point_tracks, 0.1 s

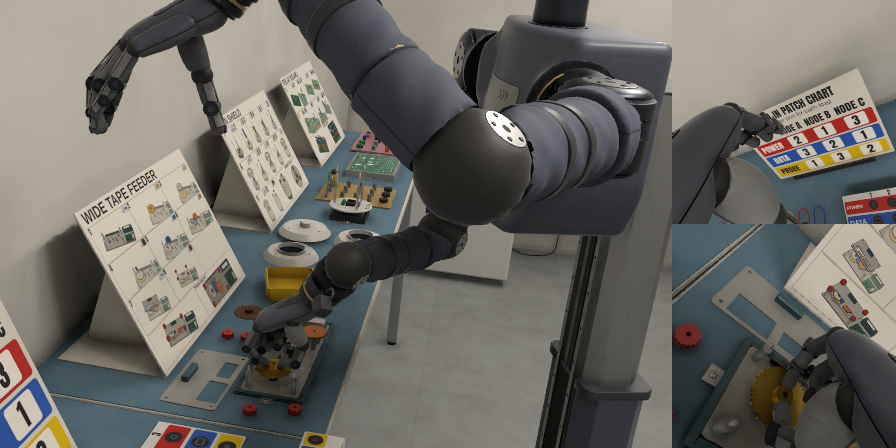R -101 237 1285, -7 93 35, -98 -13 14, 5, tips 18 33 106, 19 61 108, 6 45 62, -10 42 56, -22 41 51. L -182 -107 815, -7 93 35, 99 3 12, 96, tips 15 12 123, 21 -106 124, 4 -106 125, -13 -107 122, -28 -104 102. Base. Camera 699, 7 -93 -35
0: (276.9, 301.7, 1.243)
1: (280.8, 368.8, 1.283)
2: (266.0, 366.4, 1.287)
3: (0.018, 0.033, 0.106)
4: (0.019, 0.061, 0.108)
5: (0.006, 0.045, 0.062)
6: (-0.010, 0.042, 0.056)
7: (-0.022, 0.041, 0.051)
10: (159.1, 0.6, 0.773)
11: (216.3, 122.7, 0.822)
12: (102.4, 117.5, 0.807)
13: (0.015, 0.012, 0.123)
14: (0.021, -0.106, 0.124)
15: (0.004, -0.106, 0.125)
16: (-0.013, -0.107, 0.122)
17: (-0.028, -0.104, 0.102)
base: (0.000, 0.000, 0.000)

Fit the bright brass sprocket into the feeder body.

0: (276.6, 306.9, 1.246)
1: (279.0, 373.5, 1.286)
2: (267.2, 371.5, 1.289)
3: (0.019, 0.041, 0.102)
4: (0.020, 0.053, 0.104)
6: (-0.011, 0.043, 0.056)
7: (-0.021, 0.041, 0.051)
10: (159.5, 0.6, 0.773)
11: (216.3, 122.7, 0.822)
12: (102.4, 117.2, 0.808)
